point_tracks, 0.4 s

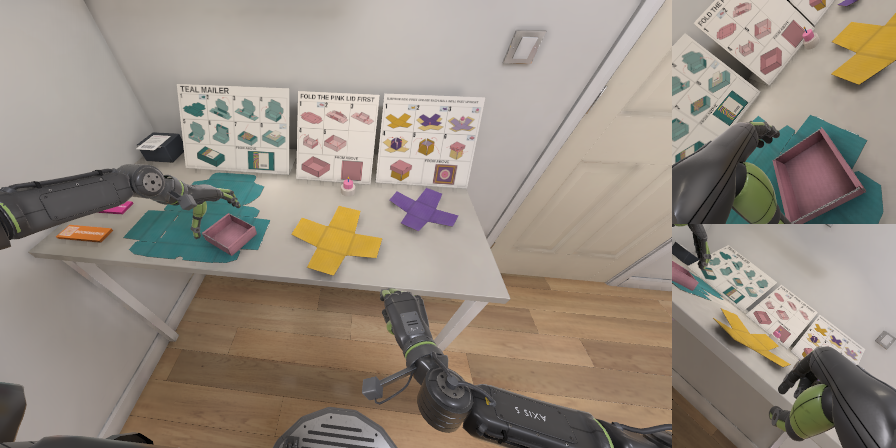R 113 188 579, -10 15 98, -13 -98 14, 8, tips 15 31 124, 16 63 125, 7 44 74, -10 40 66, -21 39 59. L -329 -11 704, -1 69 72, -50 62 -60, 96, tips 15 22 117, 21 -116 118, 4 -117 119, -12 -117 116, -28 -112 97. Base. Head 6 46. Camera 1372, 0 -69 -72
0: (403.1, 315.7, 0.461)
1: (384.8, 310.9, 0.577)
2: (382.9, 298.4, 0.581)
3: (0.015, 0.031, 0.124)
4: (0.016, 0.063, 0.125)
5: (0.007, 0.044, 0.074)
6: (-0.010, 0.040, 0.066)
7: (-0.021, 0.039, 0.059)
10: (201.3, 184.7, 0.617)
11: (200.5, 232.4, 0.669)
12: (232.9, 206.9, 0.738)
13: (0.015, 0.022, 0.117)
14: (0.021, -0.116, 0.118)
15: (0.004, -0.117, 0.119)
16: (-0.012, -0.117, 0.116)
17: (-0.028, -0.112, 0.097)
base: (0.000, 0.000, 0.000)
head: (0.103, 0.803)

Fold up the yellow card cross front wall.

0: (403.1, 315.7, 0.461)
1: (384.8, 311.0, 0.577)
2: (382.9, 298.4, 0.581)
4: (0.015, 0.063, 0.125)
5: (0.007, 0.044, 0.075)
6: (-0.010, 0.040, 0.065)
10: (199.9, 181.2, 0.610)
11: (199.1, 229.8, 0.661)
12: (232.0, 204.3, 0.731)
13: (0.015, 0.023, 0.117)
16: (-0.012, -0.118, 0.115)
17: (-0.028, -0.114, 0.095)
